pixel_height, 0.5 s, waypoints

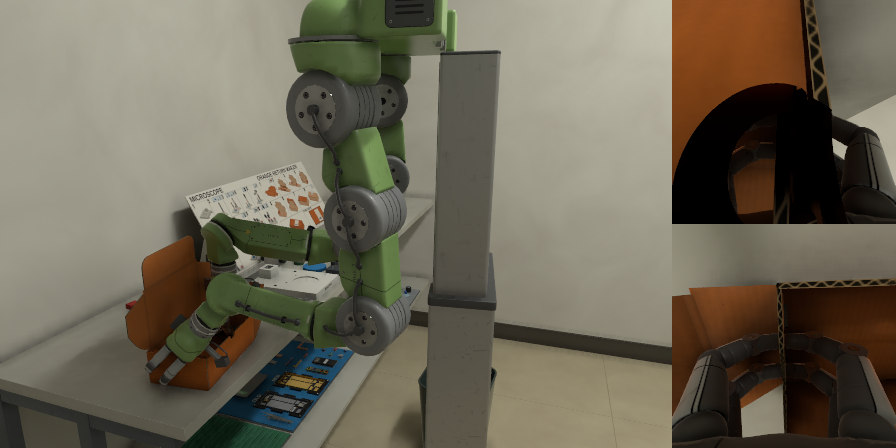R -276 578 1193, -1 100 0, -27 0 -96, 0, tips 18 -8 129, 18 7 129, -18 7 129, -18 -7 129. L -372 567 988, -64 74 18, -26 1 -97, 6, tips 19 13 127, 18 -9 127, -18 -10 122, -18 12 127. Base. Camera 596, 0 25 97, 100 2 0

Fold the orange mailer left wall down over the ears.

R229334009500500499501t500512492i500481487m500480487r500520487 L163378011499500499494t500499500i500502498m500504497r500498499 B500500500
